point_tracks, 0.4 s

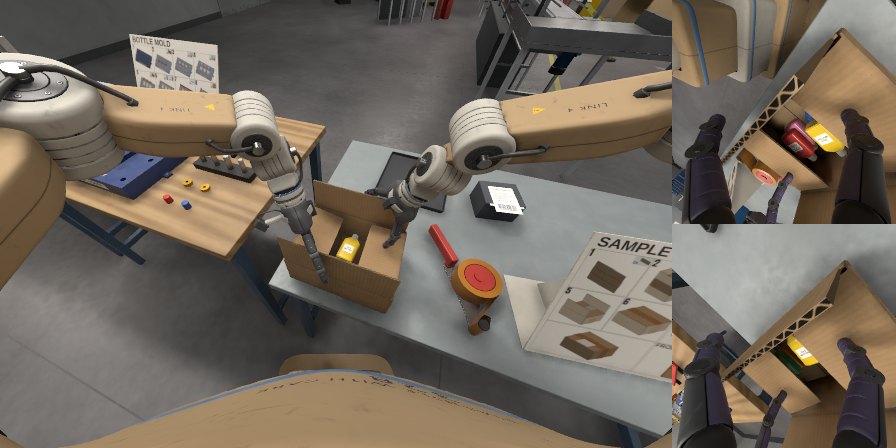R 108 -12 576, -27 31 91, 29 93 -23, 126, tips 0 -75 146, 0 69 148. L -45 74 517, 28 81 52, -27 -45 85, 126, tips 0 72 147, 0 -74 147. Base. Head 0 52. Camera 591, 0 -61 -79
0: (402.3, 199.2, 0.466)
1: (367.7, 192.7, 0.593)
2: (386.6, 245.3, 0.559)
3: (0.000, -0.075, 0.146)
4: (0.000, 0.069, 0.148)
10: (296.2, 211.8, 0.455)
11: (309.9, 239.0, 0.579)
12: (322.6, 275.7, 0.455)
13: (0.000, 0.072, 0.147)
14: (0.000, -0.074, 0.147)
base: (0.000, 0.000, 0.000)
head: (-0.001, 0.908)

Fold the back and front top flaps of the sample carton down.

0: (400.1, 219.0, 0.451)
1: (360.4, 209.2, 0.572)
2: (384.5, 262.9, 0.544)
3: (0.000, -0.074, 0.146)
4: (0.000, 0.076, 0.146)
10: (301.8, 199.5, 0.484)
11: (313.0, 227.7, 0.609)
12: (332.7, 256.5, 0.487)
13: (0.000, 0.076, 0.145)
head: (-0.004, 0.909)
